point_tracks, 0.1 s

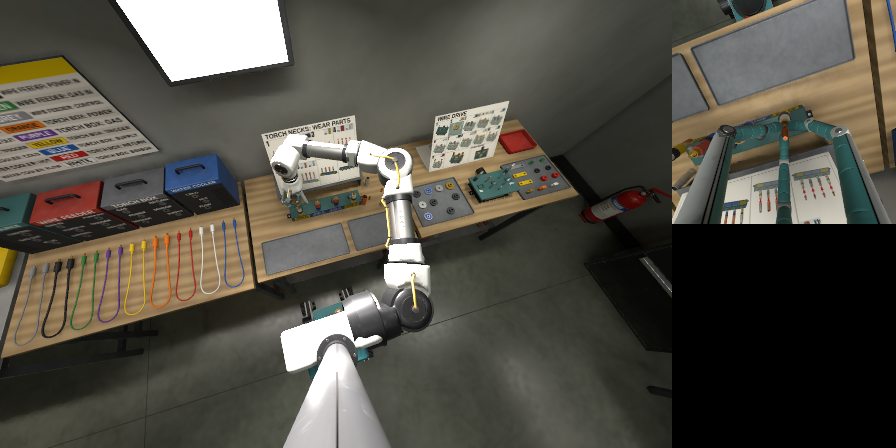R -171 -89 1013, 0 41 91, -84 -50 22, 8, tips 0 -9 199, 10 6 199, -10 6 199. Base. Camera 1081, 0 -40 -92
0: (292.8, 188.7, 0.904)
1: (299.7, 204.8, 1.010)
2: (294.7, 201.8, 1.016)
3: (0.000, -0.009, 0.199)
4: (0.010, 0.006, 0.199)
5: (-0.010, 0.006, 0.199)
base: (0.000, 0.000, 0.000)

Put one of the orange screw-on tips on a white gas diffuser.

0: (293.2, 189.2, 0.915)
1: (299.2, 205.3, 1.020)
2: (295.7, 203.2, 1.025)
3: (0.000, 0.001, 0.195)
4: (-0.003, -0.002, 0.193)
5: (0.005, -0.004, 0.193)
